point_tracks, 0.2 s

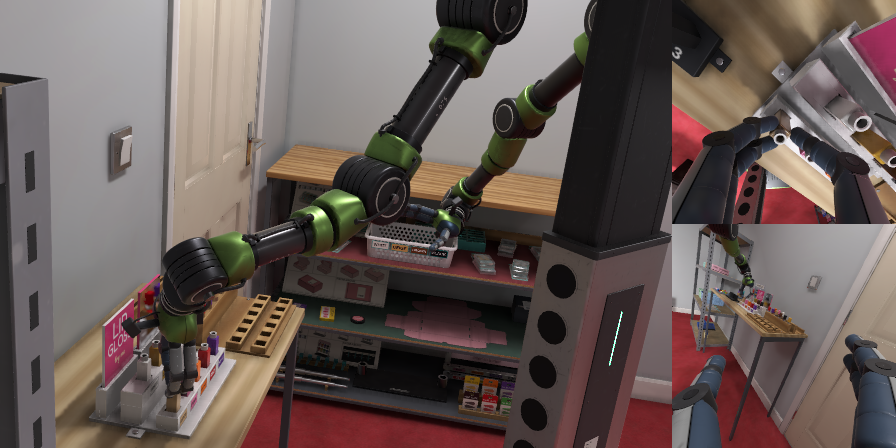R 211 11 1949, -77 11 -63, -52 -68 52, 126, tips 0 -75 146, 12 74 147, -12 74 147. L -259 254 1195, -10 94 32, -49 -33 81, 11, tips 0 15 145, 12 -14 146, -12 -12 146. Base. Camera 705, 10 -95 -31
0: (446.8, 222.3, 2.024)
1: (432.3, 246.7, 1.911)
2: (399.9, 208.7, 1.987)
3: (0.000, -0.075, 0.146)
4: (0.012, 0.074, 0.147)
5: (-0.012, 0.074, 0.147)
10: (175.7, 314.1, 1.156)
11: (170.0, 377.0, 1.207)
12: (176.1, 386.7, 1.182)
13: (0.000, 0.015, 0.145)
14: (0.012, -0.014, 0.146)
15: (-0.012, -0.012, 0.146)
base: (0.000, 0.000, 0.000)

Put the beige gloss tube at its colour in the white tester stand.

10: (175.3, 317.6, 1.158)
11: (170.7, 382.0, 1.205)
12: (174.6, 388.3, 1.188)
13: (0.000, 0.006, 0.141)
14: (0.012, -0.004, 0.142)
15: (-0.012, -0.006, 0.144)
